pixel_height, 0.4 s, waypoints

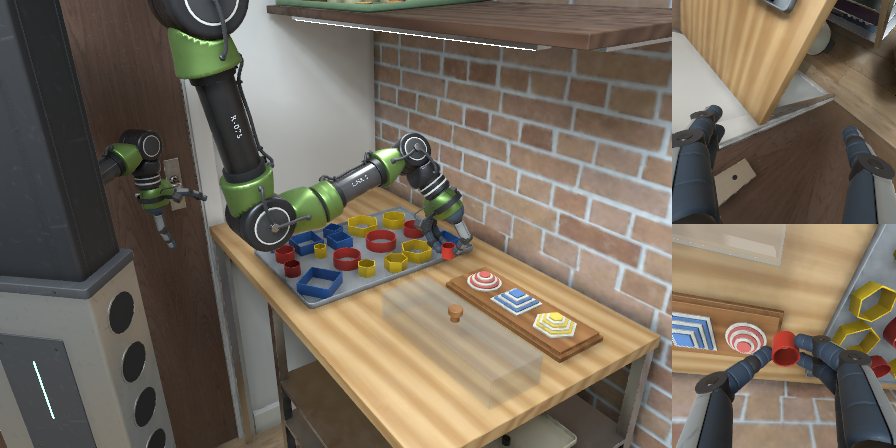R 224 576 1075, 18 96 20, -72 -1 69, 22, tips 0 -20 145, 12 20 147, -12 19 146. L -417 582 1289, 38 80 46, -42 60 -68, 126, tips 0 75 145, 12 -74 147, -12 -74 147. Base. Camera 682, -2 43 90, 100 4 0

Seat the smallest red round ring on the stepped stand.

R485250104500500499486t500508497i500494498m500493498 L185219100 B500500500
